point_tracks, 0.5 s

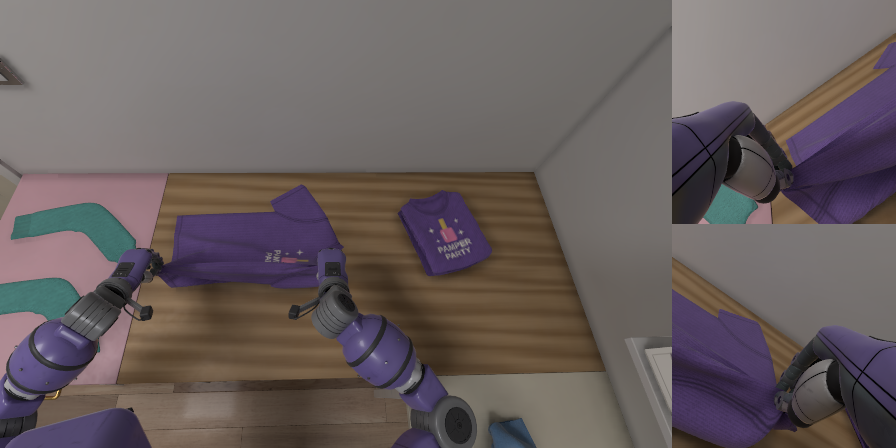R -24 112 845, -3 22 98, 0 -98 22, 0, tips 17 49 120, 19 61 126, 4 55 124, -12 54 122. L -446 111 832, -3 21 98, 1 98 -21, 0, tips 15 -47 121, 17 -61 126, 4 -55 125, -12 -51 122. Base. Camera 903, 3 -46 -89
0: (325.9, 262.4, 0.728)
1: (325.5, 271.1, 0.843)
2: (325.6, 263.2, 0.847)
3: (0.017, 0.049, 0.120)
4: (0.019, 0.061, 0.126)
5: (0.004, 0.055, 0.124)
6: (-0.012, 0.054, 0.122)
10: (129.5, 262.7, 0.715)
11: (156.6, 271.3, 0.830)
12: (157.5, 263.3, 0.834)
13: (0.015, -0.047, 0.121)
14: (0.017, -0.061, 0.126)
15: (0.004, -0.055, 0.125)
16: (-0.012, -0.051, 0.122)
base: (0.000, 0.000, 0.000)

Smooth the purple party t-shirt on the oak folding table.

0: (325.8, 282.8, 0.750)
1: (325.5, 287.9, 0.865)
2: (325.5, 280.1, 0.869)
3: (0.019, 0.068, 0.109)
4: (0.020, 0.040, 0.117)
5: (0.005, 0.050, 0.121)
6: (-0.012, 0.053, 0.122)
10: (135.4, 283.5, 0.736)
11: (161.2, 288.4, 0.852)
12: (162.0, 280.5, 0.856)
13: (0.019, -0.070, 0.109)
14: (0.020, -0.036, 0.116)
15: (0.004, -0.047, 0.121)
16: (-0.012, -0.052, 0.122)
